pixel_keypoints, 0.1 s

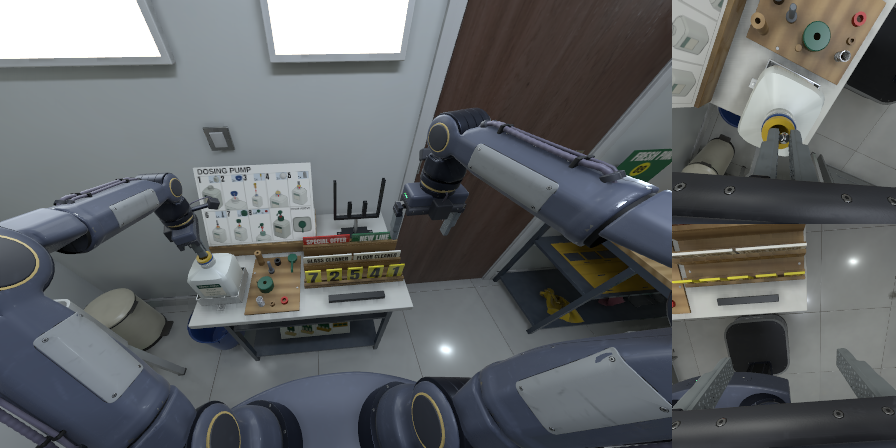R 191 16 510, 0 71 71, 99 -8 8, 110. L -393 79 657, 1 71 71, 45 63 -63, 11. Base. Camera 1553, 0 -70 -71

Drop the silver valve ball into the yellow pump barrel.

R599445500 L347500521366546524366538515 B500500500
